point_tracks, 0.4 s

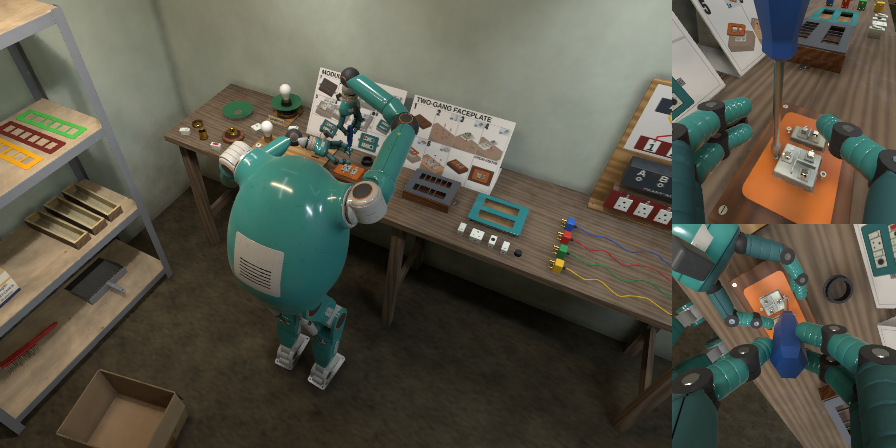R 53 -368 1881, 1 67 74, 80 -45 40, 15, tips 0 -16 145, 12 17 146, -12 16 146. L 49 -280 1975, 94 31 17, -12 73 -67, 49, tips 0 34 145, 12 -32 146, -12 -32 146. Base. Camera 2171, 0 -68 -73
0: (348.8, 103.9, 1.791)
1: (344.9, 131.5, 1.874)
2: (351.9, 128.1, 1.888)
3: (0.000, -0.016, 0.145)
4: (0.012, 0.017, 0.146)
5: (-0.012, 0.016, 0.146)
10: (319.4, 145.9, 1.955)
11: (345.8, 160.9, 1.952)
12: (347.6, 150.3, 1.998)
13: (0.000, 0.034, 0.145)
14: (0.012, -0.032, 0.146)
15: (-0.012, -0.032, 0.146)
base: (0.000, 0.000, 0.000)

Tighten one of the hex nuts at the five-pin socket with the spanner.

0: (349.4, 104.0, 1.791)
1: (348.9, 131.5, 1.873)
2: (348.9, 128.3, 1.887)
3: (0.000, -0.004, 0.140)
4: (0.012, 0.006, 0.142)
5: (-0.012, 0.008, 0.143)
10: (319.4, 145.9, 1.955)
11: (345.8, 161.0, 1.952)
12: (347.5, 150.2, 1.999)
14: (0.012, -0.033, 0.146)
15: (-0.012, -0.033, 0.146)
